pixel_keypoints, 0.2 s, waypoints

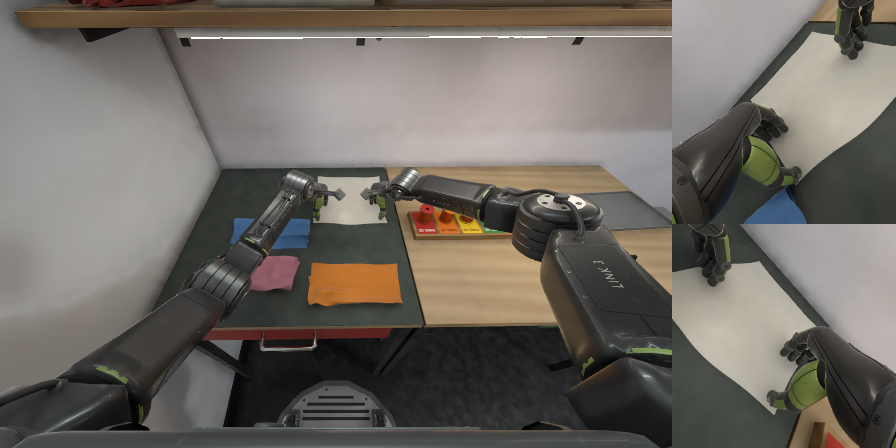R 139 -52 802, 0 63 78, -25 -75 61, 56, tips 15 12 124, 21 82 125, 4 83 125, -12 83 122, -28 85 109. L -52 -49 802, 1 63 77, -24 75 -61, 55, tips 15 -12 124, 21 -82 125, 4 -82 125, -13 -83 122, -28 -84 110. Base. Head 0 49. Camera 1414, 0 -66 -75

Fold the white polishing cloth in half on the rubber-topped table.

R545436505544491501535464508t500500500i500500500m500500500r500500500l500500500 L482438504482488507487468499t500500500i500500500m500500500r500500500l500501500 B500500500
